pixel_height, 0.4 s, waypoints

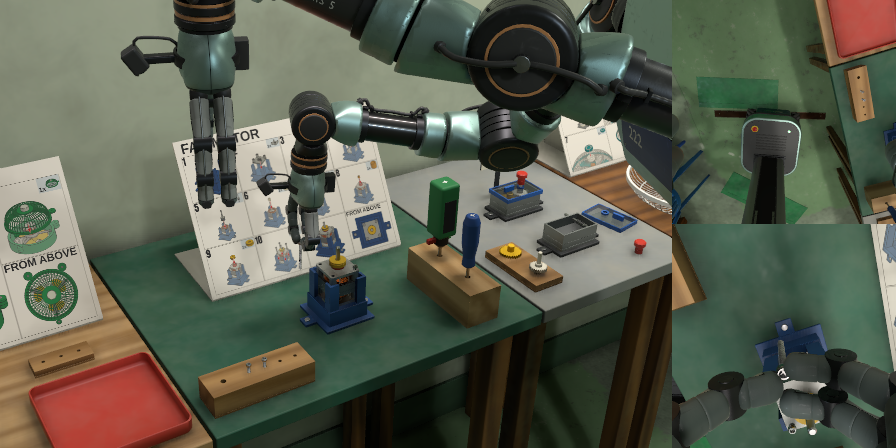R -46 796 1335, -6 100 2, -28 -3 96, 0, tips 0 -9 129, 12 8 131, -12 5 129. L -128 419 879, -2 100 2, -20 -3 98, 126, tips 0 75 145, 12 -74 147, -12 -74 147. Base. Camera 964, 1 49 87, 100 -1 0

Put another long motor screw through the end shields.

R330220175500476495500t500502500i500496498m500500500 L212159544500500500500t500500500i500500500m500500500 B500500500
